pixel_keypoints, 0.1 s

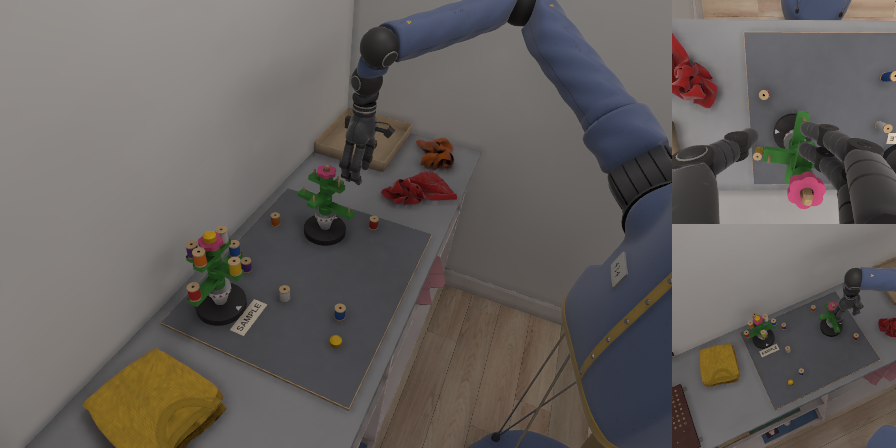R 63 -148 1327, -5 77 64, -48 55 -69, 53, tips 0 -45 177, 15 31 179, -15 31 179. Base. Camera 987, 4 -76 -65

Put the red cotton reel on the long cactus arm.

R531369508531418504523433511t500512500i500496500m500496500
